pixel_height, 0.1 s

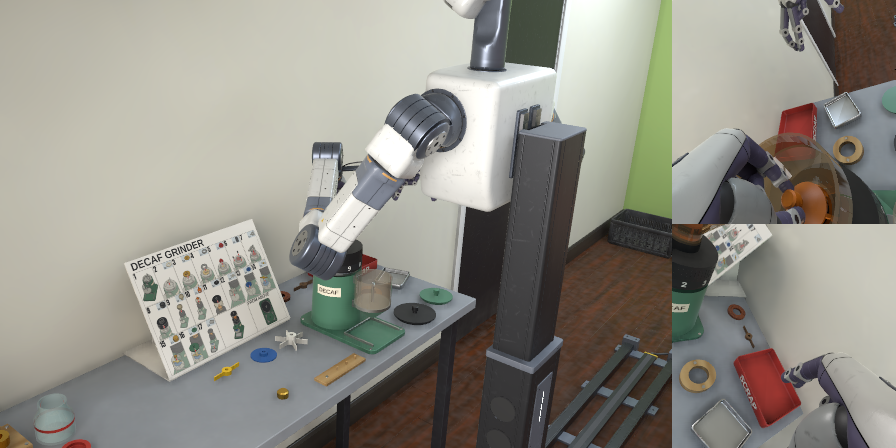R 255 671 2017, 0 100 0, -100 0 8, 96, tips 16 -12 123, 24 102 125, 6 106 125, -10 41 67, -21 38 62. L 26 648 1760, 1 100 0, -17 1 -99, 6, tips 17 -31 125, 17 -59 126, 7 -45 63, -10 -43 56, -22 -41 51. Base. Camera 961, 1 36 93, 100 -3 0

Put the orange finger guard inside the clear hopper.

R413198285500500500481t499515502i500489500m500487500r500500500l501501498 L338216313500500500498t500501500i500499500m500500500r500500500l500500500
